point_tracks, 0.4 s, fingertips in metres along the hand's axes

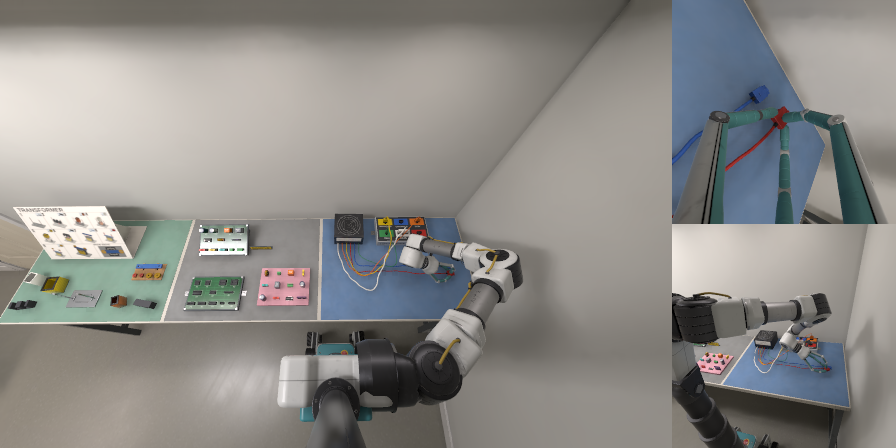R 547 232 1182, 81 31 50, 27 56 -78, 14, tips 0 -18 199, 3 2 195, -16 10 199. Base. Camera 1196, -1 -49 -87
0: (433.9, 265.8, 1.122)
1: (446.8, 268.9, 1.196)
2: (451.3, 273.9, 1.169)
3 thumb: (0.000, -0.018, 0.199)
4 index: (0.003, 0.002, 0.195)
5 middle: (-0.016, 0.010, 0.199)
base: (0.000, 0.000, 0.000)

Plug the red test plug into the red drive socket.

0: (434.1, 263.6, 1.115)
1: (447.2, 267.6, 1.186)
2: (450.1, 270.5, 1.170)
3 thumb: (0.000, -0.004, 0.195)
4 index: (0.002, 0.003, 0.195)
5 middle: (-0.002, -0.009, 0.192)
